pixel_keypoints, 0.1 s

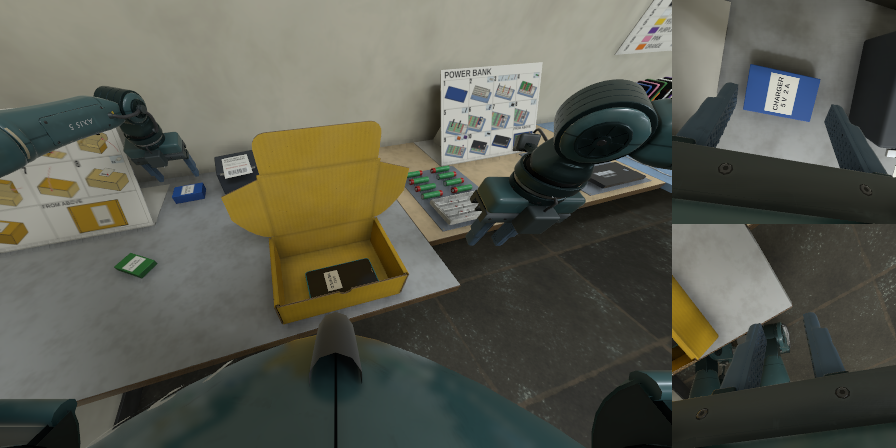R 261 23 389, 1 59 81, 100 1 -2, 35. L -444 -140 628, -10 45 89, 95 -22 22, 80. Base. Head 0 46. Camera 437, 0 -70 -72

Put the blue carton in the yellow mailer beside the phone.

R696445501 L315374503 B500500500
